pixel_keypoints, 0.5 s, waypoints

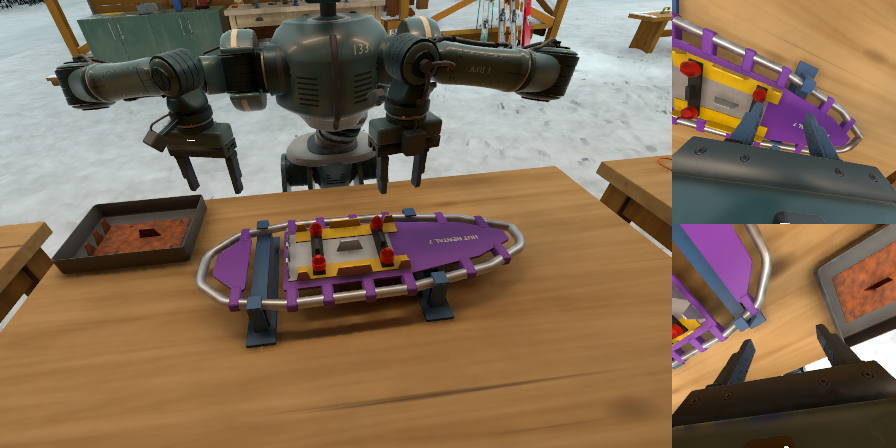R -239 -77 644, 5 77 64, -98 -8 17, 85. L 117 -76 601, 4 77 64, 96 -20 18, 56. Base. Camera 501, -4 -77 -64

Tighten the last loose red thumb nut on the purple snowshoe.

R360354500404443499356438499 L633310573644396567595409563
